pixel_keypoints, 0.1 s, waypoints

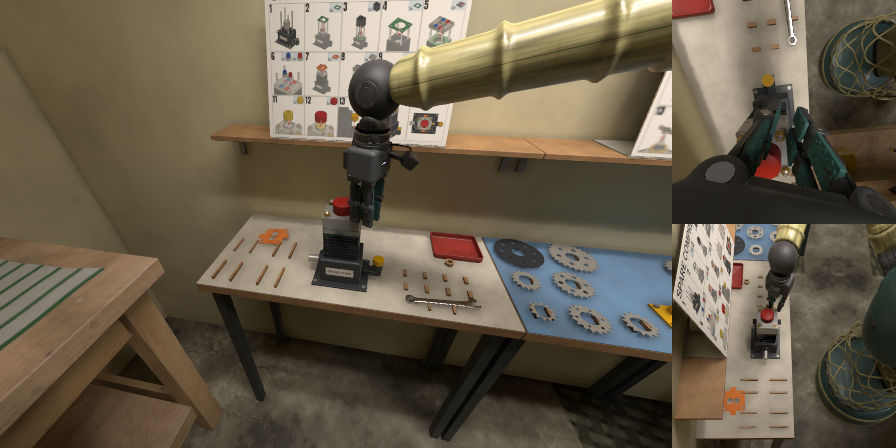R 62 -23 538, -1 82 58, -56 48 -68, 19. Camera 509, 0 -82 -57

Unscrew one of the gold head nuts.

R529403490532481481517489499
